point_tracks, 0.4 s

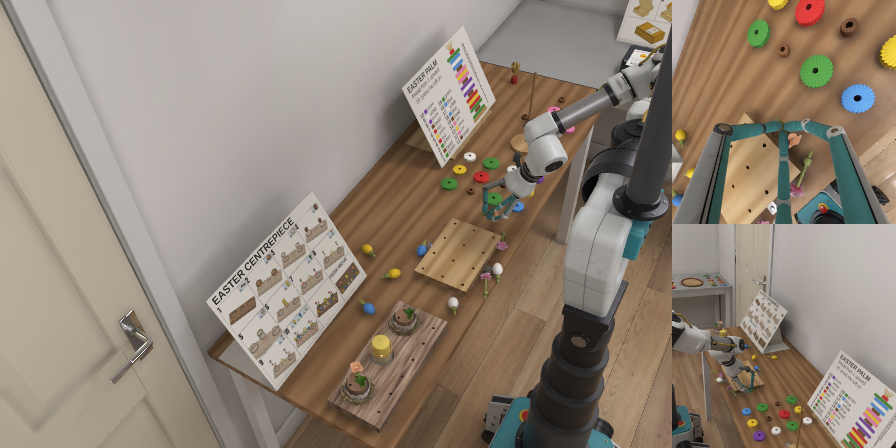R 446 -32 1873, -33 50 80, 82 57 -2, 4, tips 0 -11 198, 6 3 199, -7 3 199. Base. Camera 1388, -10 -70 -70
0: (510.7, 190.0, 1.776)
1: (484.7, 209.7, 1.873)
2: (491.6, 214.5, 1.873)
3: (0.000, -0.011, 0.198)
4: (0.006, 0.003, 0.199)
5: (-0.007, 0.003, 0.199)
base: (0.000, 0.000, 0.000)

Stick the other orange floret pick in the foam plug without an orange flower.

0: (495.3, 193.2, 1.728)
1: (473.5, 217.5, 1.822)
2: (479.5, 221.4, 1.819)
4: (-0.003, 0.001, 0.196)
5: (0.002, 0.002, 0.196)
